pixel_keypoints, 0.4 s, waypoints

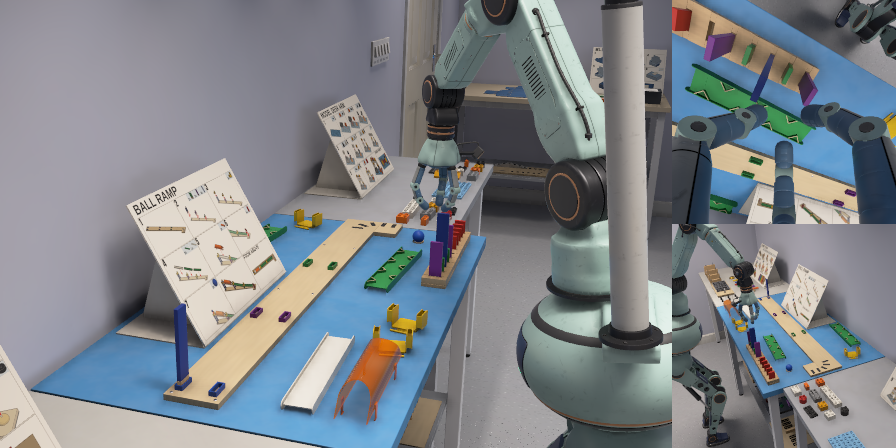R 227 -47 1815, -2 95 30, -36 27 -89, 34, tips 0 -25 147, 22 13 147, -22 13 147. Base. Camera 679, 2 -95 -30

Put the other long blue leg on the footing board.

R608388510608459512603470508i500500500m500500500 B500500500
